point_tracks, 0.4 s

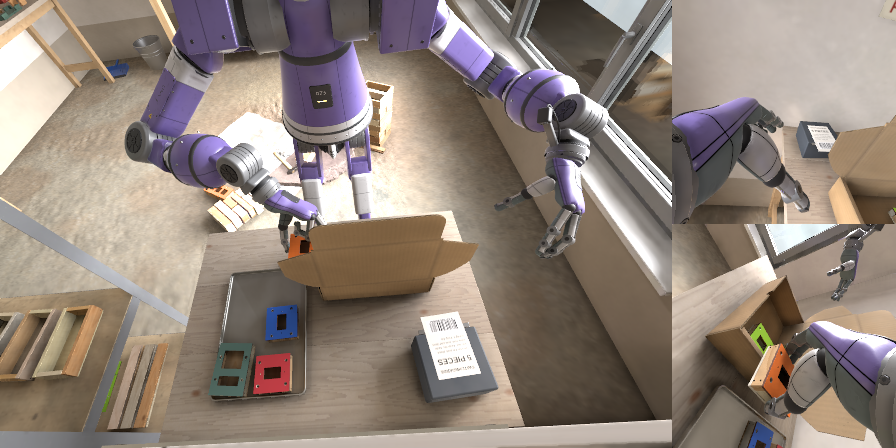R -70 49 676, 9 93 35, 99 -7 -7, 64, tips 16 8 125, 23 86 126, 7 87 126, -10 43 56. L 350 6 566, -57 67 48, -29 -71 64, 96, tips 15 12 123, 21 -106 124, 4 -106 125, -13 -107 122. Base. Camera 690, -10 -57 -81
0: (296.8, 193.6, 0.634)
1: (285.9, 246.1, 0.679)
2: (322.4, 243.6, 0.673)
3: (0.016, 0.008, 0.125)
4: (0.023, 0.086, 0.126)
5: (0.007, 0.087, 0.126)
6: (-0.010, 0.043, 0.056)
10: (580.9, 179.2, 0.509)
11: (500.1, 205.5, 0.603)
12: (542.5, 249.4, 0.529)
13: (0.015, 0.012, 0.123)
14: (0.021, -0.106, 0.124)
15: (0.004, -0.106, 0.125)
16: (-0.013, -0.107, 0.122)
base: (0.000, 0.000, 0.000)

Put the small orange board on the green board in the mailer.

0: (335.7, 194.8, 0.632)
1: (326.1, 247.4, 0.676)
2: (356.5, 244.8, 0.672)
3: (0.016, 0.024, 0.124)
4: (0.023, 0.079, 0.125)
5: (0.006, 0.076, 0.125)
10: (581.1, 179.3, 0.509)
11: (500.2, 205.5, 0.603)
12: (542.6, 249.5, 0.528)
